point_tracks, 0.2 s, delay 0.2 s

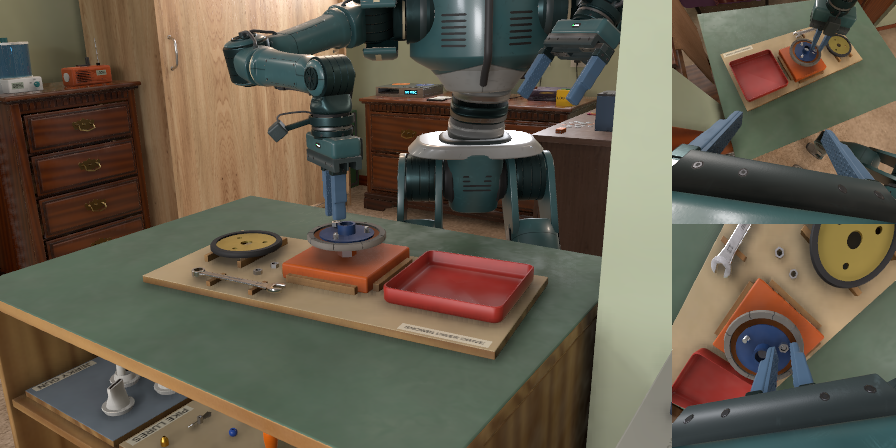R -1 -22 1062, 4 96 29, -40 -25 88, 18. L 337 -208 1052, -53 85 3, -36 -25 90, 110. Base. Camera 396, -4 -95 -30
0: (331.2, 133.9, 1.027)
1: (339.4, 211.7, 1.045)
2: (329.8, 206.1, 1.079)
10: (589.3, 26.1, 1.049)
11: (523.2, 88.4, 1.111)
12: (576.5, 94.6, 0.994)
base: (0.000, 0.000, 0.000)

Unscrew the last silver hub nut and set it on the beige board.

0: (331.0, 136.6, 1.029)
1: (329.5, 214.6, 1.047)
2: (339.2, 208.2, 1.080)
